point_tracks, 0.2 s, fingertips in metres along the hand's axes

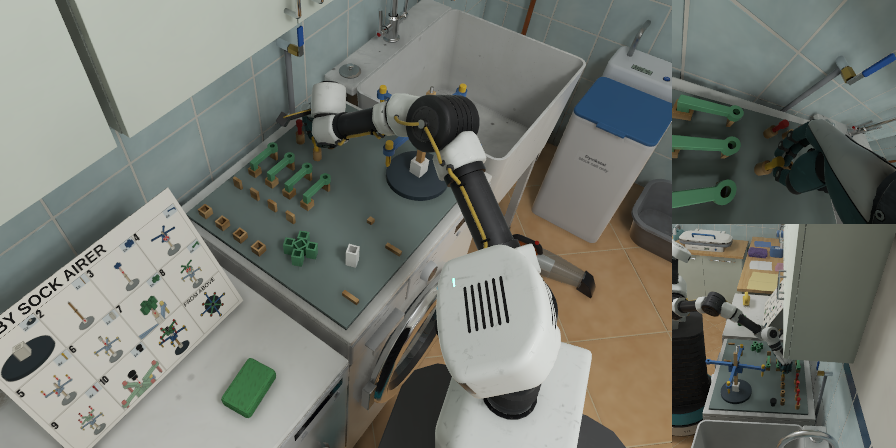R -49 -217 1395, 10 59 80, -37 -73 58, 8, tips 15 35 124, 24 61 126, 6 56 125, -10 40 64, -21 39 57. Base. Camera 1901, 0 -62 -79
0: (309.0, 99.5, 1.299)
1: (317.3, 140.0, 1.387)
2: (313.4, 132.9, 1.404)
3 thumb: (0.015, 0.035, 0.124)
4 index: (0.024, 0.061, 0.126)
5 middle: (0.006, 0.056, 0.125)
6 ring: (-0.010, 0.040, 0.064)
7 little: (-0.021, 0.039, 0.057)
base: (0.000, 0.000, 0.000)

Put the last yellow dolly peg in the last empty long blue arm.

0: (308.8, 97.5, 1.295)
1: (316.6, 137.2, 1.385)
2: (313.9, 132.1, 1.397)
3 thumb: (0.016, 0.042, 0.122)
4 index: (0.023, 0.054, 0.124)
5 middle: (0.006, 0.054, 0.124)
6 ring: (-0.010, 0.040, 0.061)
7 little: (-0.020, 0.040, 0.056)
